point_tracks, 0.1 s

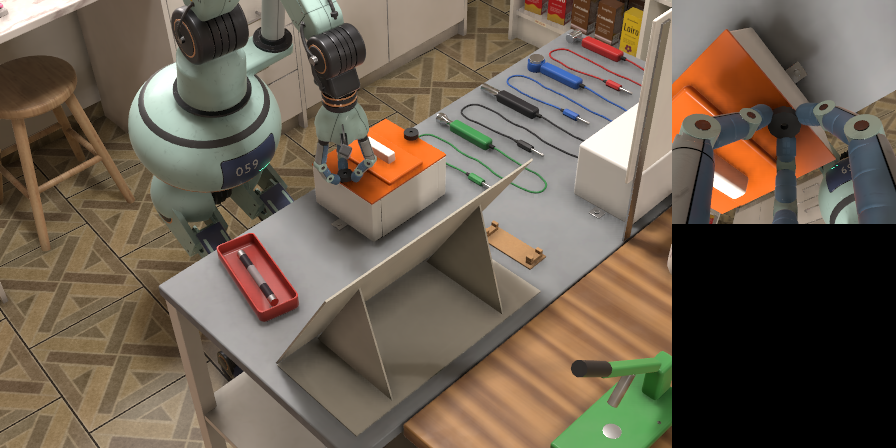R 16 -92 1740, 6 74 67, -90 -25 36, 21, tips 0 -19 146, 18 10 146, -13 10 145. Base. Camera 1218, -7 -74 -67
0: (340.0, 116.3, 1.660)
1: (354.7, 173.8, 1.733)
2: (333.7, 168.5, 1.748)
3: (0.000, -0.019, 0.146)
4: (0.018, 0.010, 0.146)
5: (-0.013, 0.010, 0.145)
base: (0.000, 0.000, 0.000)

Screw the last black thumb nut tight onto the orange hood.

0: (340.5, 115.5, 1.660)
1: (354.6, 175.4, 1.728)
2: (335.3, 165.7, 1.752)
3: (0.000, -0.022, 0.146)
4: (0.020, 0.012, 0.146)
5: (-0.017, 0.011, 0.146)
